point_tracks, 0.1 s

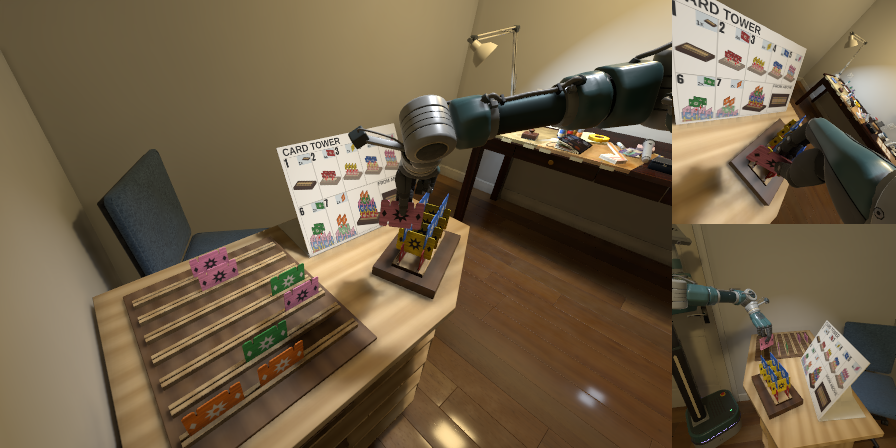R 139 -34 627, -1 82 58, 25 -56 79, 0, tips 15 41 124, 24 52 125, 6 54 125, -10 43 56, -22 42 51. Base. Camera 544, 2 -83 -56
0: (411.1, 151.1, 0.558)
1: (401.9, 208.9, 0.619)
2: (402.7, 203.9, 0.635)
3: (0.015, 0.041, 0.124)
4: (0.024, 0.052, 0.125)
5: (0.006, 0.054, 0.125)
6: (-0.010, 0.043, 0.056)
7: (-0.022, 0.042, 0.051)
base: (0.000, 0.000, 0.000)

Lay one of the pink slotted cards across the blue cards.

0: (424.4, 141.5, 0.568)
1: (413.8, 199.1, 0.631)
2: (415.8, 194.6, 0.646)
3: (0.016, 0.053, 0.120)
4: (0.022, 0.046, 0.123)
5: (0.006, 0.049, 0.123)
